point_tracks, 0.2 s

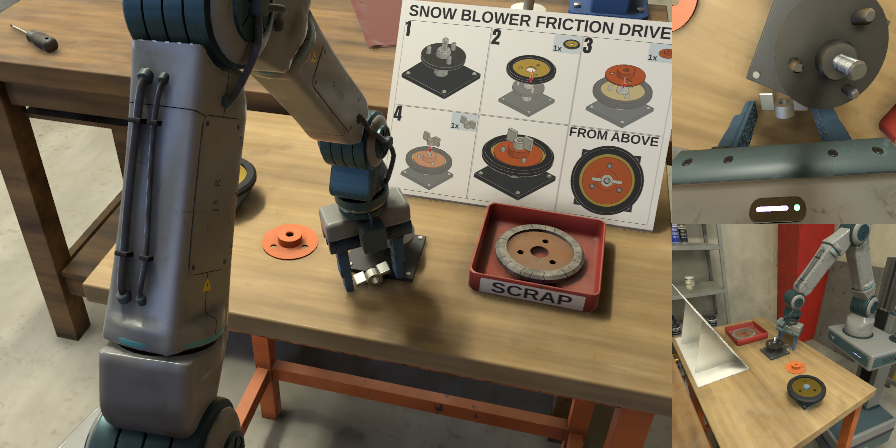R 51 70 1068, 13 77 62, 96 -26 11, 60. Camera 718, -2 -80 -60
0: (362.2, 204.9, 0.994)
1: (344.0, 281.4, 1.063)
2: (399.7, 265.9, 1.073)

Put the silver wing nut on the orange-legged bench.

0: (362.3, 205.0, 0.994)
1: (351.0, 279.5, 1.065)
2: (392.8, 267.9, 1.071)
